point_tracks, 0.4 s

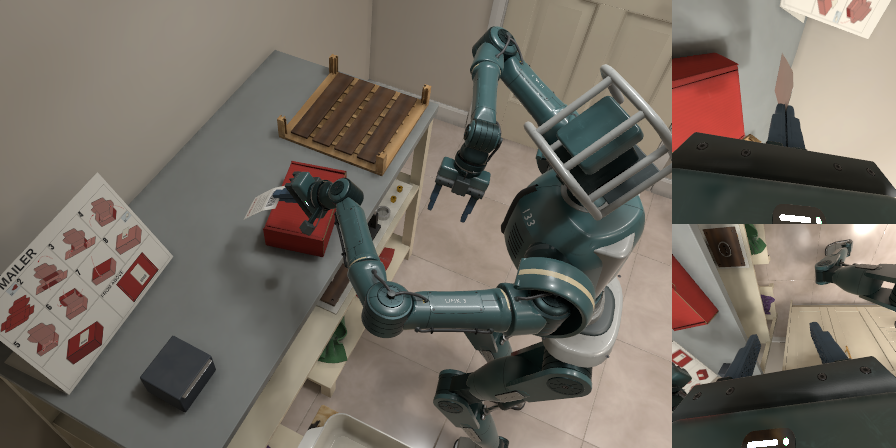R 260 -32 1460, -24 74 63, 93 35 -6, 70. L -135 -68 1499, -75 -3 66, -48 -66 -58, 0. Base. Camera 1365, 0 -61 -79
0: (465.8, 168.2, 1.385)
1: (428.7, 202.4, 1.463)
2: (465.1, 216.0, 1.457)
10: (315.3, 194.5, 1.420)
11: (276.4, 191.5, 1.493)
12: (280.9, 197.3, 1.505)
base: (0.000, 0.000, 0.000)

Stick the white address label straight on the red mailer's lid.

0: (465.8, 168.2, 1.385)
1: (428.8, 202.5, 1.463)
2: (465.2, 216.0, 1.457)
10: (338.9, 172.7, 1.493)
11: (299.7, 172.0, 1.564)
12: (303.8, 177.6, 1.576)
